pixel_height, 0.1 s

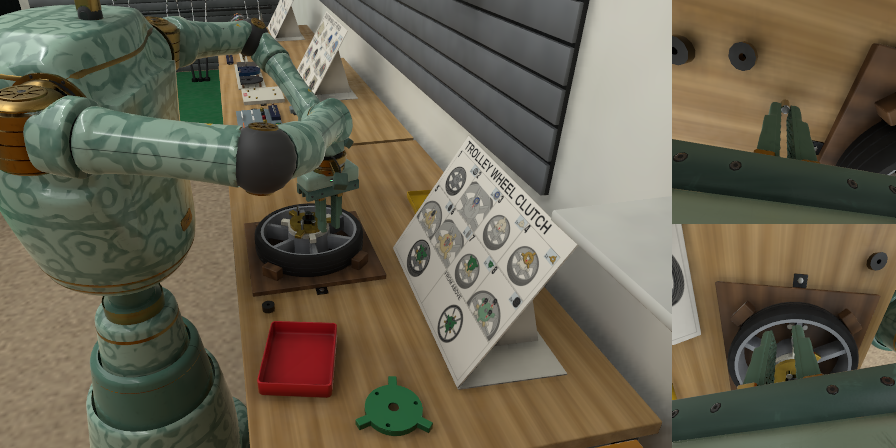R -21 556 934, 0 100 0, -87 0 -49, 19. L -54 660 1252, 0 100 0, 20 0 -98, 8. Base. Camera 679, -1 51 86, 100 1 0

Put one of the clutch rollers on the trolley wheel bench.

R319206124500547500500 L317197011500500500492 B500500500
